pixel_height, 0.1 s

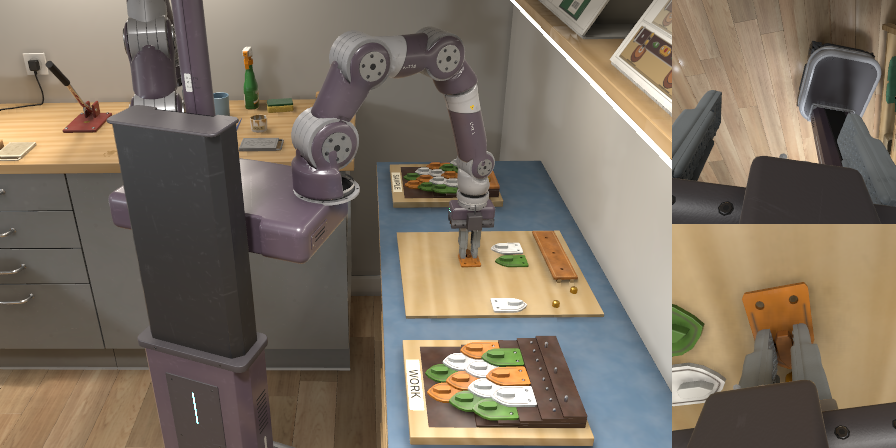R 284 824 1383, 0 100 0, -100 0 -2, 16. L -439 587 1735, 0 100 0, 92 0 -39, 94. Base. Camera 849, -1 47 88, 100 3 0

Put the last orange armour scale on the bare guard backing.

R467249029500500500484 L172109263500500500500 B500500500
